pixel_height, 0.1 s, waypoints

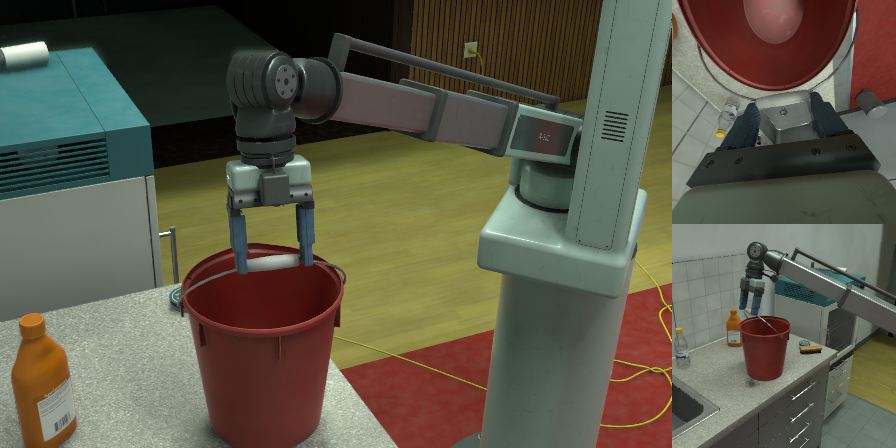R -66 549 931, 6 98 -21, 96 0 27, 71. Camera 863, 1 47 88, 100 -2 0

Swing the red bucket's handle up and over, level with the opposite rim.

R270243325492500497498
